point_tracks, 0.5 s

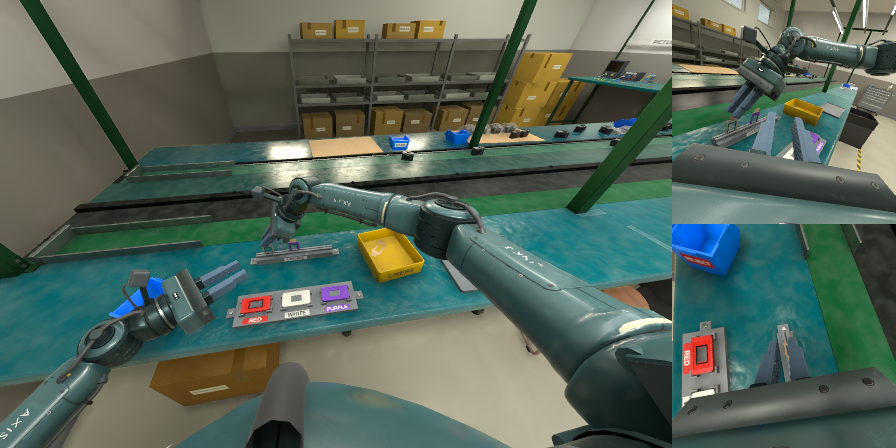R -196 44 628, -61 58 54, -15 -75 64, 13. L -209 100 472, 72 -44 54, 69 47 -55, 24. Base. Head -10 40. Camera 534, 0 -77 -64
0: (286.2, 212.6, 0.563)
1: (264.7, 243.4, 0.617)
2: (265.3, 233.9, 0.638)
10: (172.8, 306.9, 0.408)
11: (240.7, 276.8, 0.460)
12: (231.4, 264.7, 0.484)
base: (0.000, 0.000, 0.000)
head: (-0.181, 0.699)

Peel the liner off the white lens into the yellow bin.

0: (286.5, 214.0, 0.567)
1: (265.1, 243.8, 0.622)
2: (265.6, 235.7, 0.640)
10: (172.9, 306.7, 0.408)
11: (242.3, 278.7, 0.457)
12: (230.2, 262.9, 0.488)
